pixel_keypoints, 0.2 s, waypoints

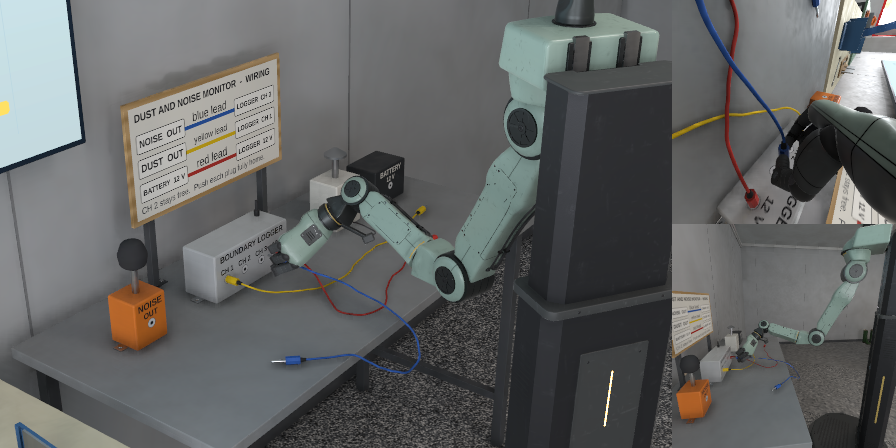R -132 85 2302, -57 28 77, -55 57 -61, 4, tips 23 39 129, 24 70 131, 8 54 75, -14 52 67. Base. Camera 1120, 0 -91 -42

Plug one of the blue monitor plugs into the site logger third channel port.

R470540507443557506440563507t501509496i502490494m500500500r500500499 B500500500
